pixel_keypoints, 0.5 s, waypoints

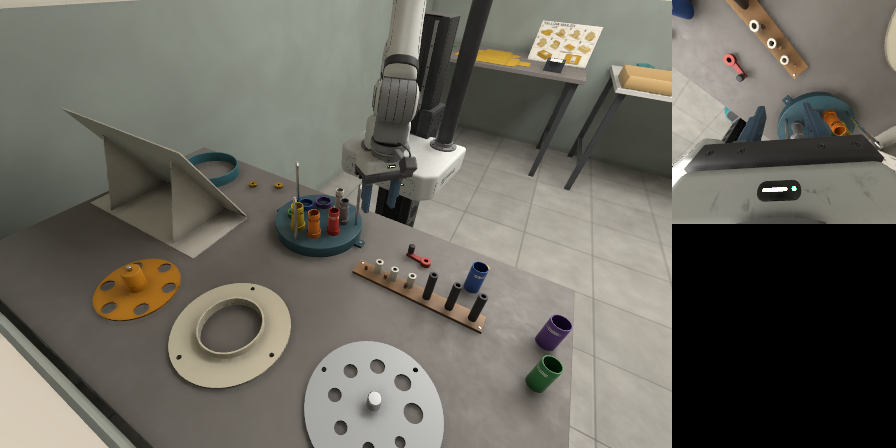R 93 -44 714, -6 77 64, -93 18 -30, 52. Base. Camera 578, 5 -77 -63

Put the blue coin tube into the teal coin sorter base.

R640463477636527477606535480 B500500500
